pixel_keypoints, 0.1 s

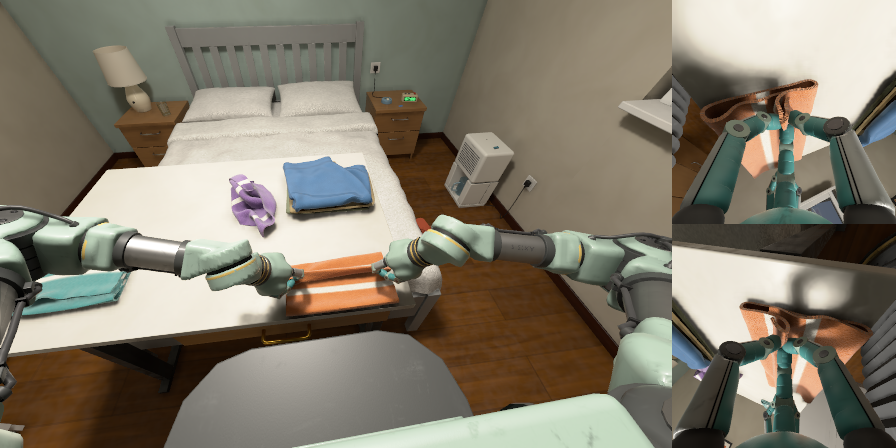R 118 117 643, -35 37 86, -35 80 -49, 1, tips 0 -12 146, 4 4 146, -6 4 146. L -111 137 624, 27 31 91, -59 -70 41, 5, tips 0 13 146, 6 -6 144, -10 -2 147. Base. Head -8 48. Camera 1433, 0 -67 -74

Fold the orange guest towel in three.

R573557499548559513542587488t500526482i468480469m532481470 L430581499449575508461599492t500473482i472519474m536517468 B500500500 E500500
